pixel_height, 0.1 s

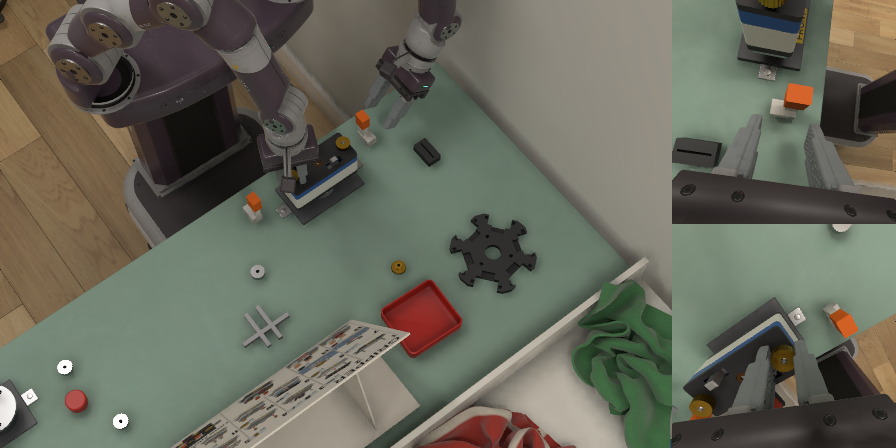R -126 1724 923, -1 100 0, -97 -1 -23, 24. L 35 1773 1081, -44 84 -32, -59 0 81, 46. Base. Camera 1833, -3 90 43, 100 3 0

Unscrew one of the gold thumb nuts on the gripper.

R291175108500442500494 L381111060 B500500500
